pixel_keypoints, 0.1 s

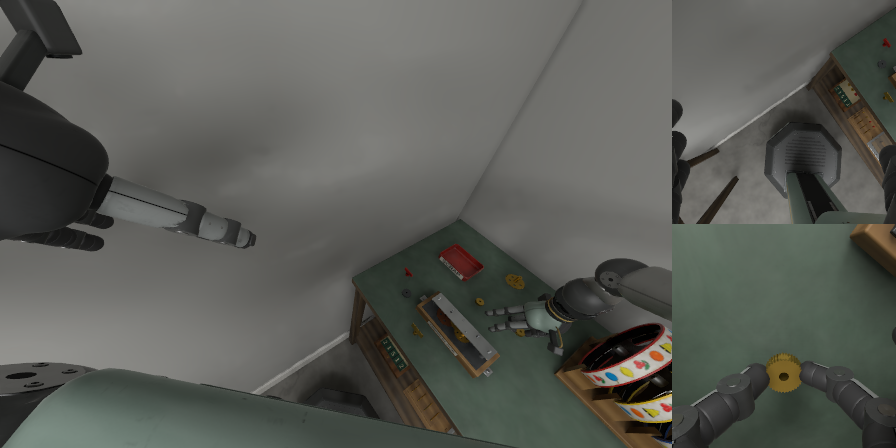R 546 314 659, 0 67 74, -94 -26 23, 18, tips 0 -19 144, 23 78 145, 0 17 146, -23 86 142. L -163 3 211, 6 30 95, 99 11 -10, 126, tips 0 76 145, 23 -74 147, 0 -74 147, -23 -74 147. Base. Camera 752, 0 -67 -74

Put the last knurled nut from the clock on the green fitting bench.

R708639521684663519676657517t500513495i500501500m500479490r500503497 L124384500400517500260491500 B500500500
